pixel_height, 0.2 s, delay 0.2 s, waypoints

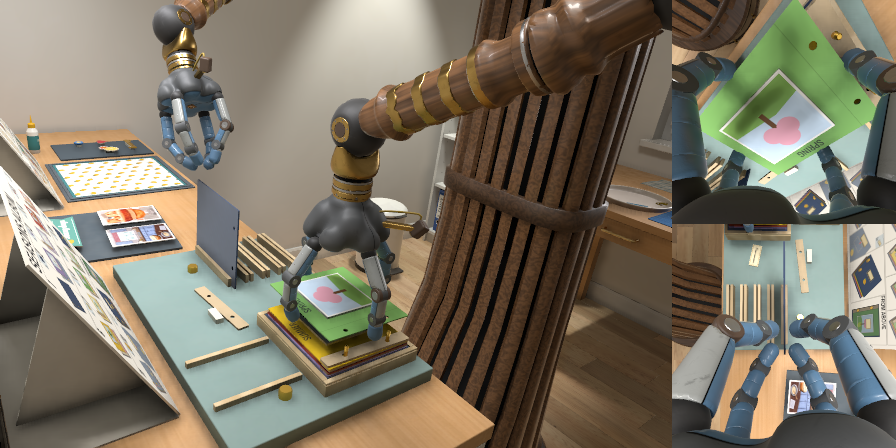R -233 300 995, 32 82 -48, -92 39 6, 25, tips 0 -22 179, 23 0 179, 0 22 178, -22 0 179. L 46 437 738, -1 100 1, 58 1 -82, 173, tips 0 95 179, 82 0 179, 0 -97 179, -83 -1 179. Base. Camera 531, 4 38 92, 100 -10 0

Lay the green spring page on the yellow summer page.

R201158231501500499501t500500500i501500500m500500500r500500500 L338306091500500500485t499493501i491501500m500509502r507501500 B500501500
